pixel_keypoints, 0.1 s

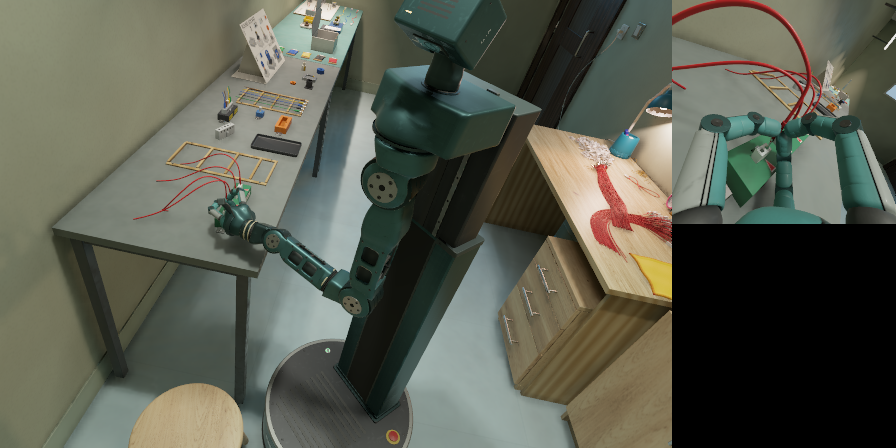R -322 -76 1196, -45 -59 67, 88 -20 42, 4, tips 0 -13 136, 8 5 136, -7 4 136. Base. Camera 1620, 16 -77 -62

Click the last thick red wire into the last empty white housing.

R403495501388461502394460499t500503499i497498498m503498497 B500500500
